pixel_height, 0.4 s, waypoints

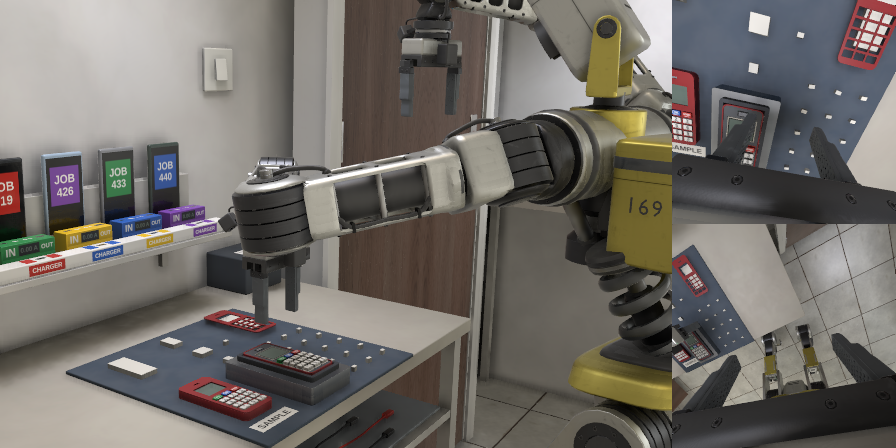R 169 74 1375, 0 100 0, 73 0 68, 110. L -84 377 1141, 1 100 0, 56 0 83, 65. Base. Camera 466, 0 20 98, 100 -2 0

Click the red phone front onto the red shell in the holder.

R428108392500500500500 L240300055500499501500
